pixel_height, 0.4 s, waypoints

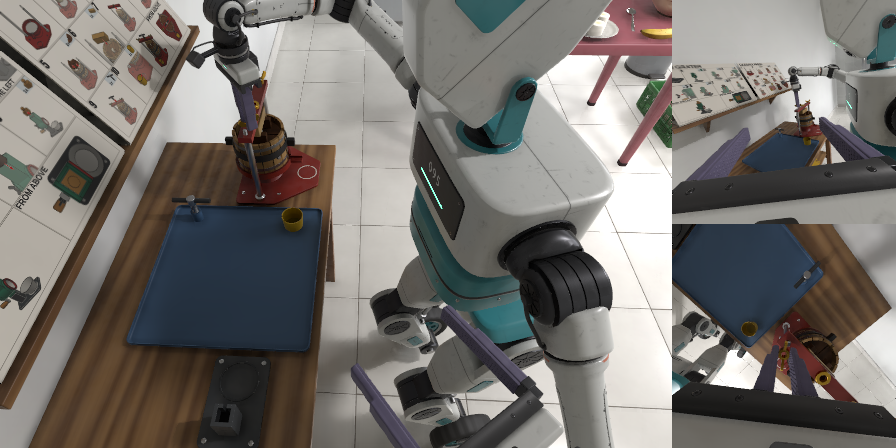R -222 644 839, 0 100 0, -56 0 83, 20. L 74 502 217, -55 7 83, 84 3 55, 128. Base. Camera 918, -2 78 63, 100 2 0

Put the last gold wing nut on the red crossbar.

R245122271500500500480 L407345416500500500500 B500500500
